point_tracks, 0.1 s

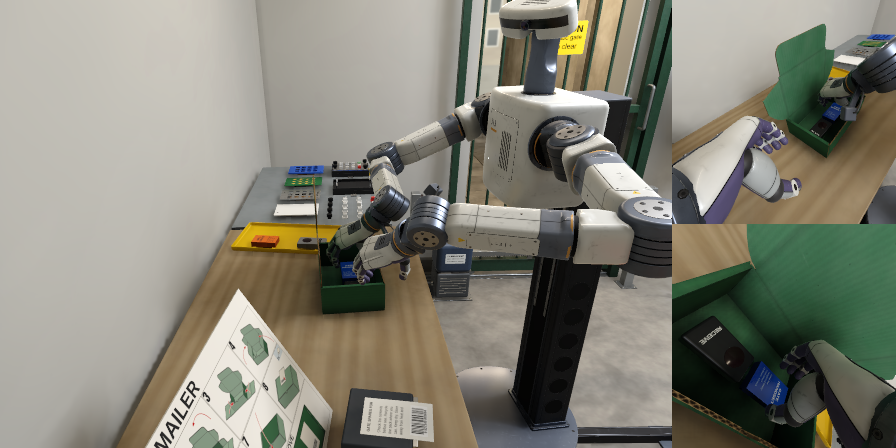R 36 104 1271, 1 71 70, -100 6 -6, 57, tips 16 9 125, 21 81 126, 4 81 126, -12 78 122, -27 79 110. L 106 100 965, 19 66 73, 91 15 -38, 54, tips 15 -12 124, 21 -82 126, 4 -82 126, -13 -82 121, -28 -84 109. Base. Camera 1528, -3 -91 -42
0: (348.9, 230.2, 1.187)
1: (362.0, 259.8, 1.273)
2: (334.4, 261.7, 1.269)
3: (0.016, 0.009, 0.125)
4: (0.021, 0.081, 0.126)
5: (0.004, 0.081, 0.126)
6: (-0.012, 0.078, 0.122)
7: (-0.027, 0.079, 0.110)
10: (378.2, 233.9, 0.877)
11: (402.6, 273.9, 0.951)
12: (368.7, 267.3, 0.979)
13: (0.015, -0.012, 0.124)
14: (0.021, -0.082, 0.126)
15: (0.004, -0.082, 0.126)
16: (-0.013, -0.082, 0.121)
17: (-0.028, -0.084, 0.109)
base: (0.000, 0.000, 0.000)

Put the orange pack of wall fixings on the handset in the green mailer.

0: (348.6, 212.1, 1.173)
1: (363.0, 243.2, 1.259)
2: (332.5, 245.3, 1.254)
3: (0.015, 0.007, 0.125)
4: (0.021, 0.086, 0.125)
5: (0.004, 0.086, 0.126)
6: (-0.012, 0.086, 0.122)
7: (-0.027, 0.087, 0.110)
10: (378.3, 233.7, 0.878)
11: (402.6, 273.9, 0.951)
12: (368.7, 267.3, 0.979)
13: (0.015, -0.012, 0.125)
17: (-0.028, -0.083, 0.109)
